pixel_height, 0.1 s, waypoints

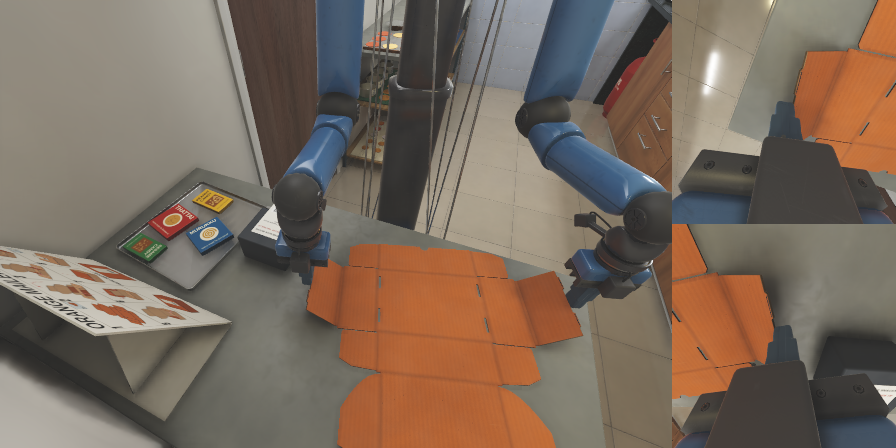R -70 544 361, -2 100 0, -99 -2 11, 0. L 455 542 302, 1 100 -1, -99 1 11, 0. Base. Camera 610, -1 73 68, 100 2 0

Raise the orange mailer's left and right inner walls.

R321272082500498498500 L562292082500500502500 B500500500
